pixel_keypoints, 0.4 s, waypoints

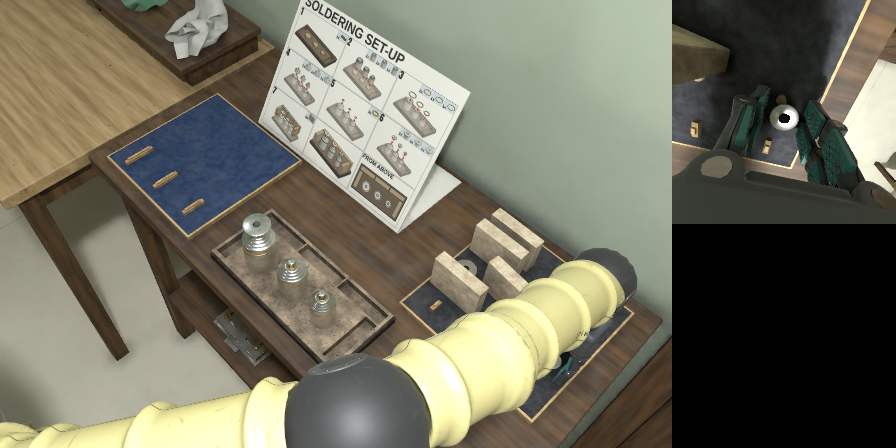R 348 214 1017, 0 61 79, 67 59 -45, 44. Camera 977, 0 -61 -79

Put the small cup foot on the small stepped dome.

R736644499700680498729716500
